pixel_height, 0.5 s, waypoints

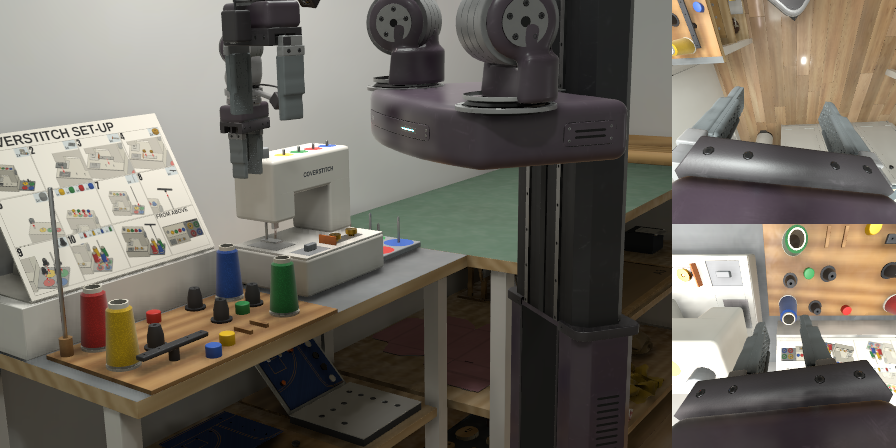R -172 273 1653, 0 100 1, -46 1 -89, 39. L -88 104 1089, 0 100 0, 63 0 -78, 94. Base. Camera 537, -1 23 97, 100 3 0

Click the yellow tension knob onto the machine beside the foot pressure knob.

R234250147499501501500 L264106433 B500500500
